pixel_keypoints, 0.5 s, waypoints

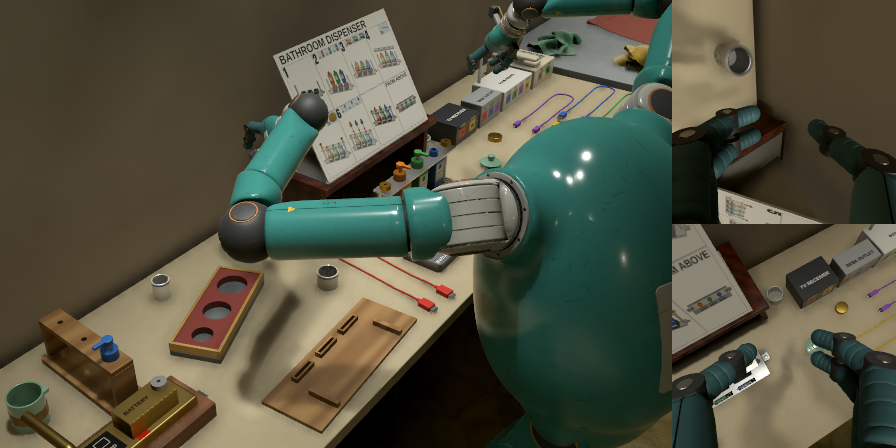R 352 -372 1806, -24 41 88, 91 -23 36, 50, tips 0 -34 146, 12 33 147, -12 33 147. L -159 -136 1546, -47 26 85, -56 -82 -6, 44, tips 0 31 145, 12 -30 147, -12 -30 147. Base. Camera 969, 0 -84 -54

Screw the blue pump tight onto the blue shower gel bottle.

R668218500633269499659262501t500500500i500500500m500500500 L402388465364412459397425476t500500500i500499500m500500500 B500500500
